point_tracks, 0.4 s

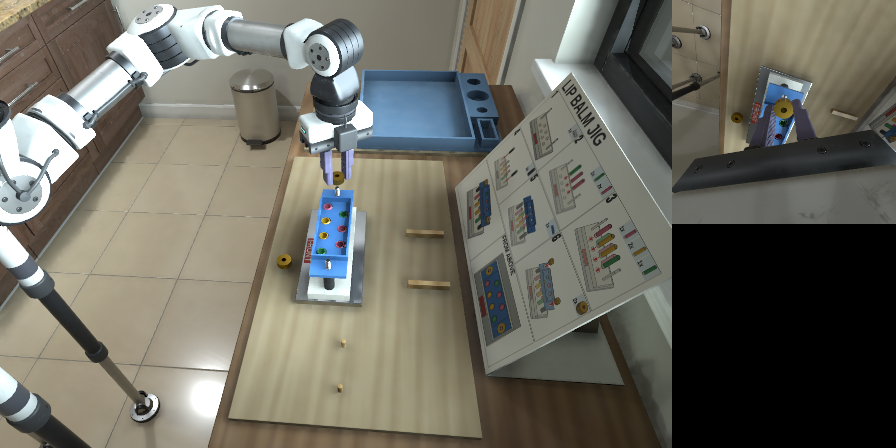R 2 -88 774, 2 71 70, 90 -32 30, 25. Camera 612, -3 -71 -70
0: (334.7, 112.7, 0.690)
1: (324.7, 176.7, 0.767)
2: (347.4, 169.5, 0.781)

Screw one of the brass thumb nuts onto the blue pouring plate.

0: (334.8, 118.6, 0.697)
1: (326.3, 180.9, 0.775)
2: (345.9, 174.6, 0.787)
